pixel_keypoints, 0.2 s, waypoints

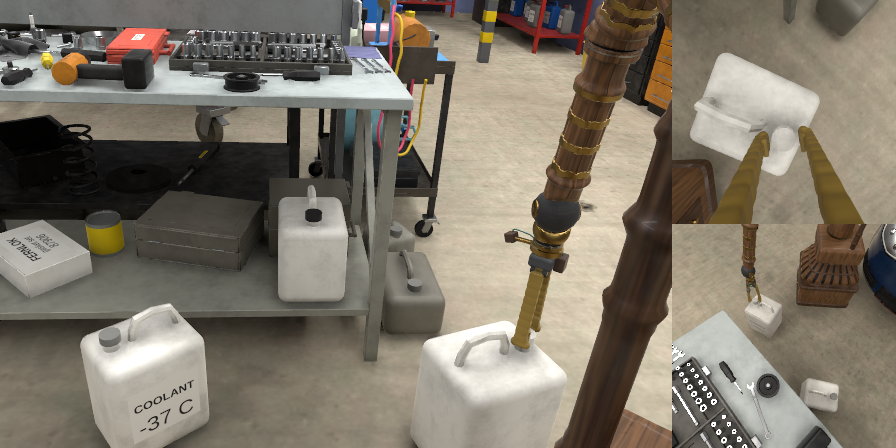R 453 254 1387, -5 89 46, 57 -35 74, 59. Camera 1230, 5 -89 -46

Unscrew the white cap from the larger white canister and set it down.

R698595500686663511691652489
